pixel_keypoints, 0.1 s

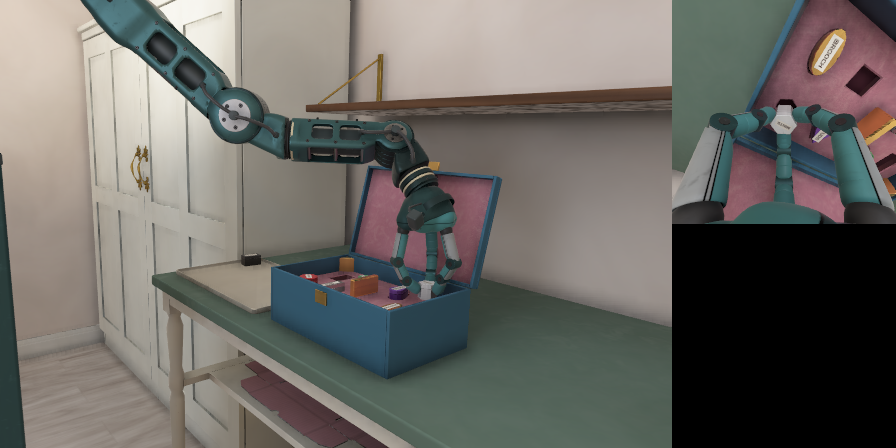R 152 99 859, 4 99 14, -64 -8 76, 23, tips 0 -20 152, 17 10 152, -16 9 152. Base. Camera 349, 2 -99 -17

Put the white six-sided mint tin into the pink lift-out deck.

R589482501596591508583586494t500507497i490494495m510494495 B500500500
